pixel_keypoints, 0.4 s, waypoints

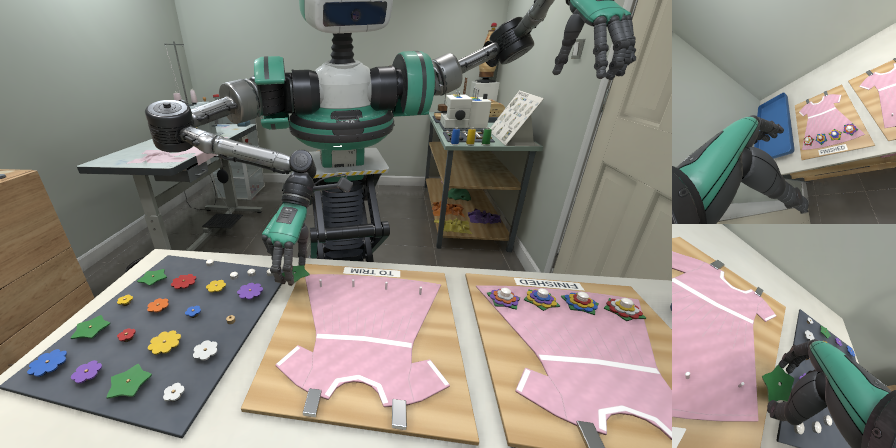R -88 97 709, 3 90 43, -37 41 -83, 52, tips 15 13 124, 24 79 126, 6 80 126, -10 43 56, -22 41 51. L 463 -293 639, 3 89 45, -13 -44 89, 96, tips 15 12 123, 21 -106 124, 4 -106 125, -13 -107 122, -28 -104 102. Base. Camera 1264, -3 -89 -45

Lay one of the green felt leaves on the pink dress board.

R462486518471552508460573526t501512499i499494500m500494499r500500500l501499501 L761157500 B500500500
